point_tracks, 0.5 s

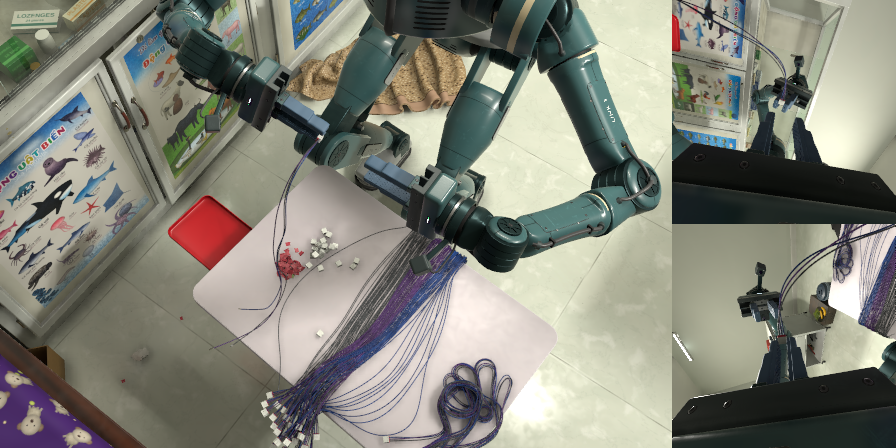R -27 -141 1107, 84 54 2, -29 42 86, 11. L 55 -76 1069, -82 -50 28, -2 -47 -88, 26. Camera 1820, -2 -47 -88
0: (249.6, 85.1, 1.106)
1: (319.5, 123.4, 1.094)
2: (314.1, 134.1, 1.121)
10: (444.3, 211.4, 1.035)
11: (373.6, 161.5, 1.049)
12: (372.6, 178.7, 1.089)

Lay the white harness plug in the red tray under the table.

0: (244.9, 81.1, 1.065)
1: (313.4, 127.3, 1.098)
2: (302.6, 135.4, 1.118)
10: (484.0, 235.0, 1.017)
11: (411.8, 183.7, 1.031)
12: (409.3, 200.3, 1.072)
